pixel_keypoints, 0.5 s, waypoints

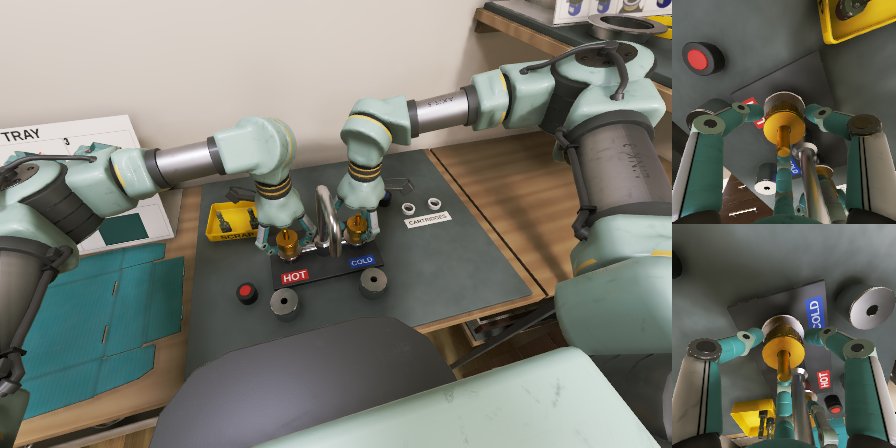R 47 2 601, -3 65 76, -51 64 -57, 53, tips 0 -35 146, 30 18 147, -30 17 147. L -107 32 575, 0 63 78, -32 -74 60, 53, tips 0 35 146, 29 -17 146, -30 -17 146. Base. Head -14 51. Camera 1446, 0 -63 -78

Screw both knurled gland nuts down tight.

R525440498512486494528514504t500500500i499499499m500500500 L441462501433517469468523533t500499500i500499500m500500500 B500500500 E501500
